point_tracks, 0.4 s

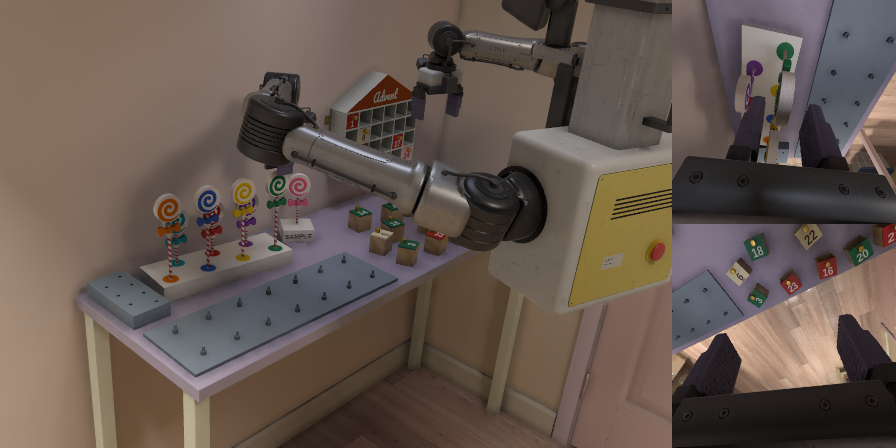R 239 -269 1659, -7 91 41, 86 -15 48, 94. L -128 -130 1547, -7 91 42, 65 36 -67, 36. Base. Camera 764, 7 -91 -41
0: (441.1, 60.7, 1.610)
1: (415.2, 112.6, 1.632)
2: (452.9, 109.3, 1.687)
10: (279.7, 113.0, 1.497)
11: (285.2, 169.0, 1.528)
12: (270.3, 161.4, 1.565)
base: (0.000, 0.000, 0.000)

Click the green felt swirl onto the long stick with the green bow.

0: (441.1, 60.6, 1.610)
1: (415.2, 112.5, 1.632)
2: (452.9, 109.2, 1.687)
10: (291.6, 102.1, 1.461)
11: (297.0, 159.6, 1.493)
12: (281.5, 152.1, 1.530)
